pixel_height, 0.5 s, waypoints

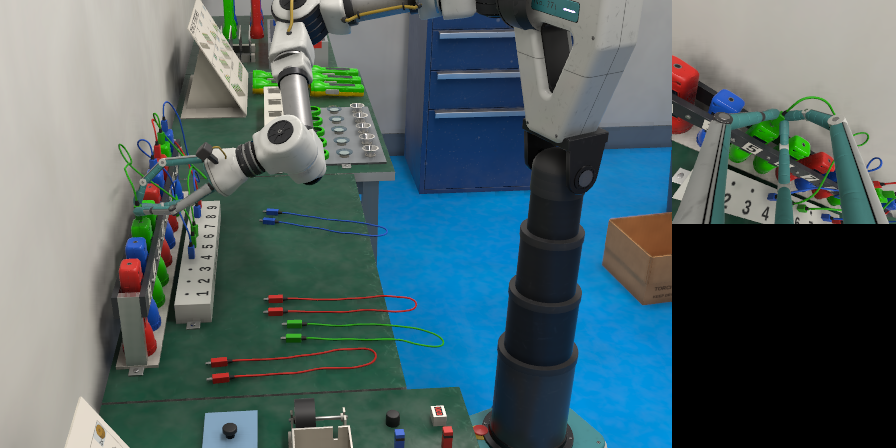R -345 657 1360, -91 41 2, -6 -17 98, 6, tips 0 -14 199, 6 3 197, -6 4 198. Base. Camera 863, 0 45 89, 100 0 0

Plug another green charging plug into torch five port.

R143210194495500502526t500535484i483476488m515475488 B500500500
